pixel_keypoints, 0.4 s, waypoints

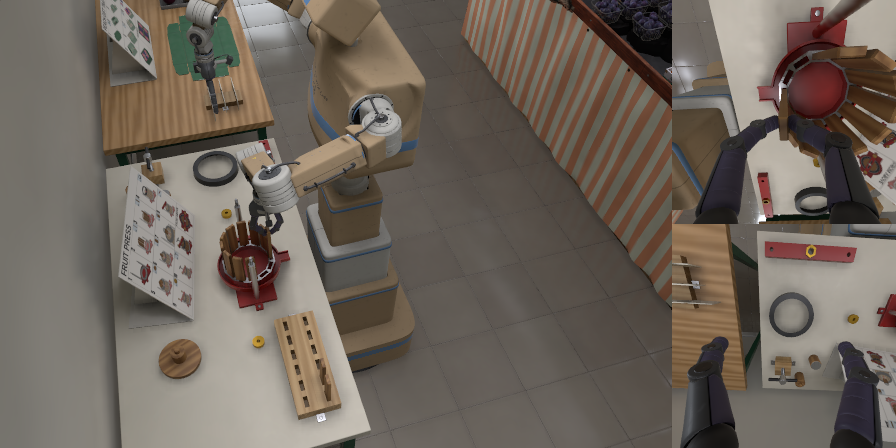R -414 -429 1939, -1 64 77, 29 74 -61, 126, tips 0 -74 146, 0 74 147. L -206 22 1748, -1 64 77, -96 21 -19, 4, tips 0 11 146, 0 -10 146. Base. Camera 1537, 1 -64 -77

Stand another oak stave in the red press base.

R370263500373289500380328500i500500500 L427471501429511501433509500t500488495i500517491 B501500500
